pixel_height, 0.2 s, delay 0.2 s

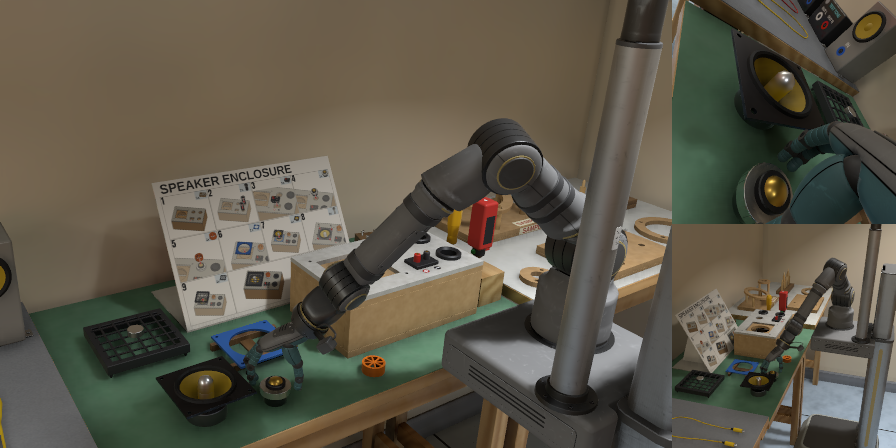R -70 689 968, 0 100 0, -98 0 19, 63, tips 13 1 104, 20 77 105, 6 77 105. Base. Camera 729, 2 38 92, 100 -5 0

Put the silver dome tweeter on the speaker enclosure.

R274384032500500500491t500505500i500496500m500496500 B500500500
